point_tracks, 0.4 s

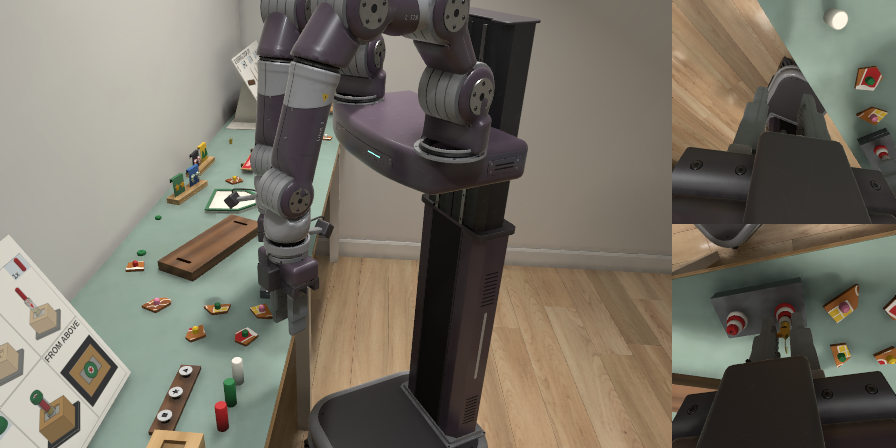R -122 79 1158, -1 89 46, -8 46 -88, 16. L -76 154 909, -2 89 46, -65 -35 67, 32. Base. Camera 678, 1 -89 -46
0: (273.0, 209.0, 1.102)
1: (277.1, 256.9, 1.174)
2: (274.1, 266.0, 1.142)
10: (286.4, 254.1, 0.855)
11: (278.6, 310.8, 0.927)
12: (298.0, 326.0, 0.892)
base: (0.000, 0.000, 0.000)

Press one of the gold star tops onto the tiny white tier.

0: (273.0, 210.5, 1.104)
1: (276.5, 260.2, 1.168)
2: (274.8, 265.4, 1.150)
10: (286.3, 254.1, 0.855)
11: (278.6, 310.9, 0.927)
12: (297.9, 326.0, 0.892)
